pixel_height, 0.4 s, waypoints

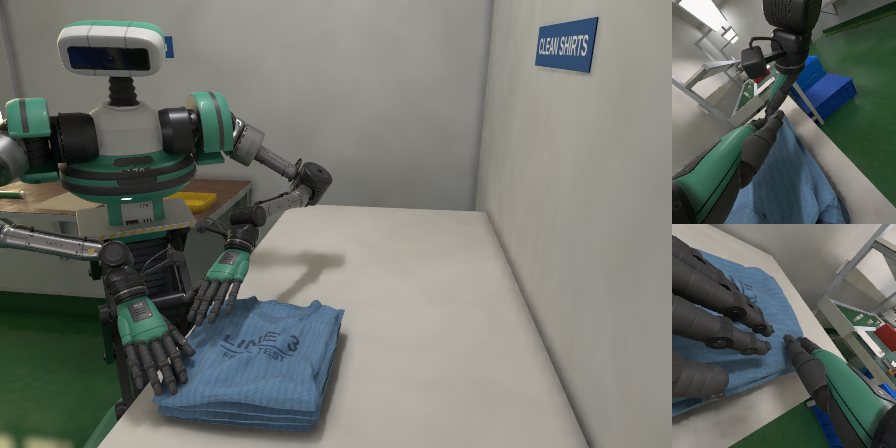R -321 559 809, 8 100 2, 57 -2 -82, 30, tips 55 104 74, 27 143 97, 4 153 102, -18 145 97, -39 123 86. L -243 521 939, -6 98 -20, 22 21 95, 29, tips 55 -104 74, 26 -142 99, 4 -153 102, -18 -145 98, -40 -123 85. Base. Camera 589, 0 32 95, 100 0 0

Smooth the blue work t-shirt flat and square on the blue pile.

R162368026500500499501t500500500i500500500m500499501r500500500l500500499 L217314067501501500501t501500500i500498497m500500500r500500500 B500500500
